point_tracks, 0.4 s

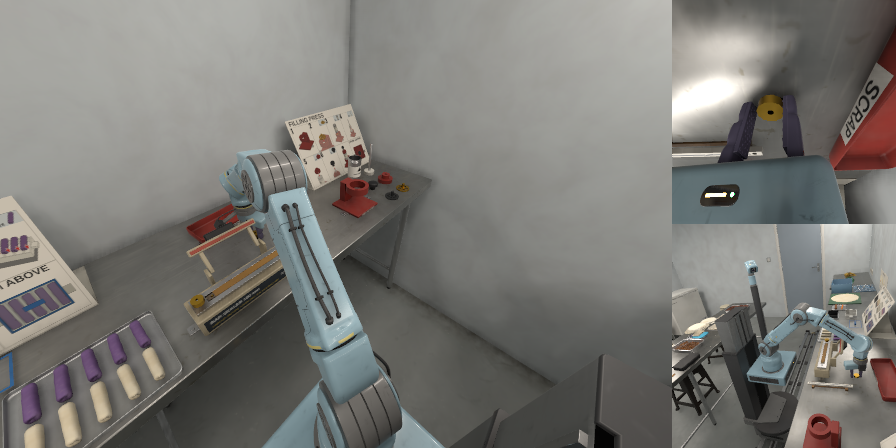R -286 26 829, 0 78 62, -88 -30 37, 32. Base. Camera 550, 0 -78 -62
0: (242.9, 201.3, 0.754)
1: (256.9, 233.2, 0.819)
2: (245.5, 228.4, 0.839)
base: (0.000, 0.000, 0.000)

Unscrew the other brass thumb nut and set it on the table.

0: (242.5, 200.6, 0.753)
1: (257.5, 232.9, 0.817)
2: (244.4, 227.4, 0.839)
